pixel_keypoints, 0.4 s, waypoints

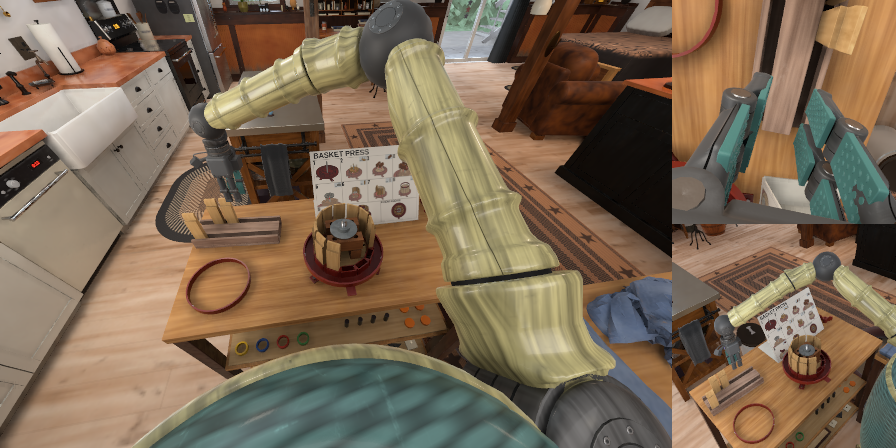R -330 -102 775, 0 70 71, 0 -71 70, 30. Base. Camera 704, 0 -69 -72

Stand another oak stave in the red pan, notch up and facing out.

R371400555382453552386440549 B500500500
